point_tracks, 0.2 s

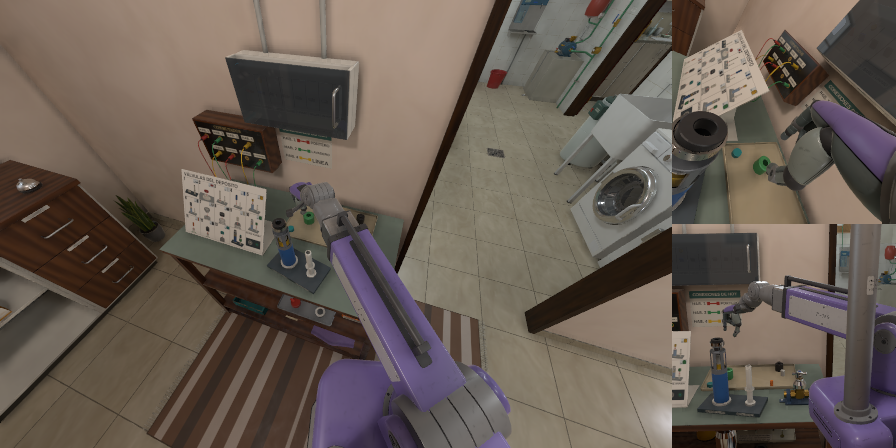R -137 -69 834, -12 45 88, -50 -80 34, 22, tips 15 18 122, 15 73 123, 6 36 87, -9 31 78, -18 32 70. Base. Head 4 49. Camera 863, 0 -66 -76
0: (296.6, 184.4, 0.728)
1: (300.0, 208.7, 0.827)
2: (294.9, 199.8, 0.841)
3: (0.015, 0.018, 0.122)
4: (0.015, 0.073, 0.123)
5: (0.006, 0.036, 0.087)
6: (-0.009, 0.031, 0.078)
7: (-0.018, 0.032, 0.070)
base: (0.000, 0.000, 0.000)
head: (0.068, 0.856)

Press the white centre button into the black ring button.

0: (310.1, 186.2, 0.767)
1: (311.6, 207.4, 0.870)
2: (307.2, 199.5, 0.881)
3: (0.015, 0.020, 0.122)
4: (0.015, 0.071, 0.123)
6: (-0.009, 0.031, 0.077)
7: (-0.017, 0.032, 0.071)
